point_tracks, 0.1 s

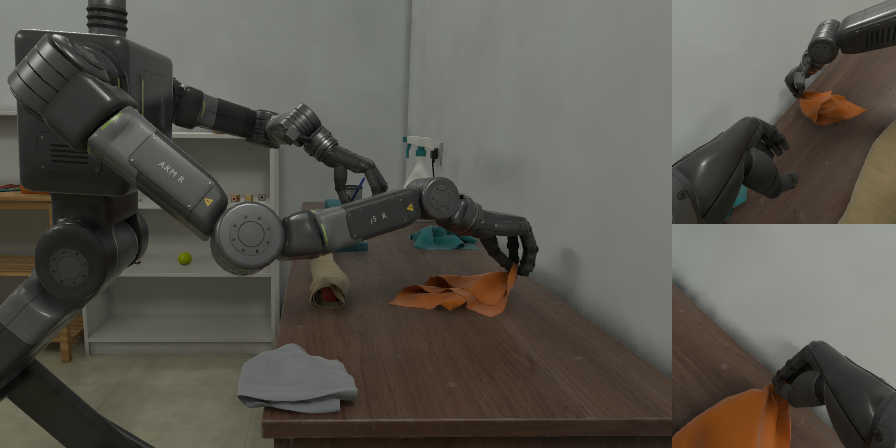R 317 76 961, 41 86 30, 87 -47 18, 0, tips 15 43 124, 24 50 126, 4 49 126, -13 47 121, -28 49 109. L 55 -34 1119, 21 97 9, -92 16 37, 34, tips 15 -22 125, 21 -72 126, 4 -71 126, -13 -72 122, -27 -74 109. Base. Camera 1108, 1 -98 -18
0: (492.2, 206.8, 0.925)
1: (509.3, 268.7, 0.959)
2: (518.4, 263.2, 0.963)
3: (0.015, 0.043, 0.124)
4: (0.024, 0.050, 0.126)
5: (0.004, 0.049, 0.126)
6: (-0.013, 0.047, 0.121)
7: (-0.028, 0.049, 0.109)
10: (349.7, 149.0, 1.108)
11: (349.6, 208.6, 1.129)
12: (374.1, 204.0, 1.109)
13: (0.015, -0.022, 0.125)
14: (0.021, -0.072, 0.126)
15: (0.004, -0.071, 0.126)
16: (-0.013, -0.072, 0.122)
17: (-0.027, -0.074, 0.109)
base: (0.000, 0.000, 0.000)

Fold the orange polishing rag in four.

0: (488.7, 193.2, 0.934)
1: (505.1, 256.9, 0.962)
2: (515.2, 252.2, 0.963)
3: (0.017, 0.062, 0.116)
4: (0.020, 0.037, 0.120)
5: (0.004, 0.043, 0.123)
6: (-0.013, 0.047, 0.122)
10: (349.7, 148.9, 1.108)
11: (349.6, 208.6, 1.130)
12: (374.1, 204.0, 1.110)
16: (-0.012, -0.071, 0.122)
